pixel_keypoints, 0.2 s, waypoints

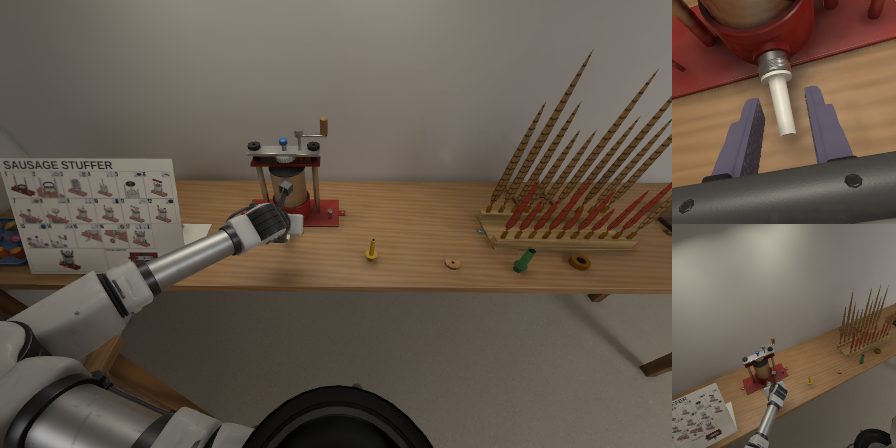R -133 -1 744, 1 -1 100, 100 5 -1, 32. Base. Camera 616, 0 -71 -70

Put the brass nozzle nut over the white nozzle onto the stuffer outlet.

R457488457449484465479495464 B500500500
